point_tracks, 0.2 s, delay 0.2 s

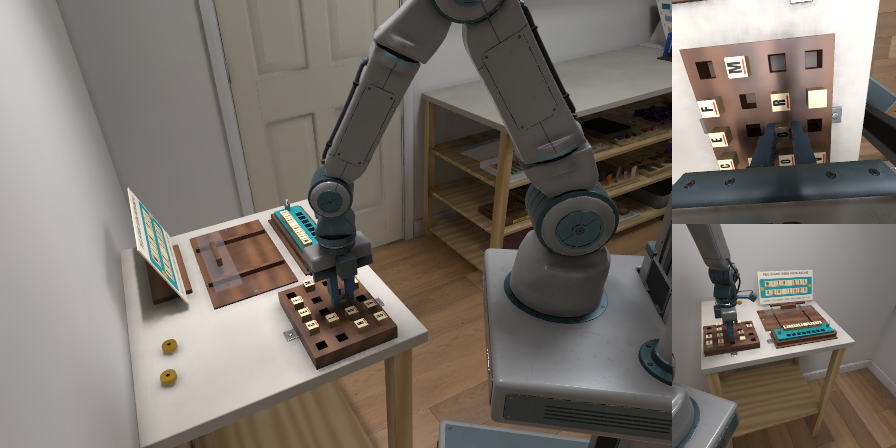R 12 138 888, 9 86 51, 91 -28 31, 18. Base. Camera 615, -8 -86 -51
0: (336.0, 243.3, 0.828)
1: (332.3, 300.9, 0.883)
2: (350.8, 294.3, 0.894)
base: (0.000, 0.000, 0.000)

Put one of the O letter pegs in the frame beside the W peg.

0: (333.9, 223.5, 0.807)
1: (334.7, 282.1, 0.865)
2: (344.7, 278.7, 0.871)
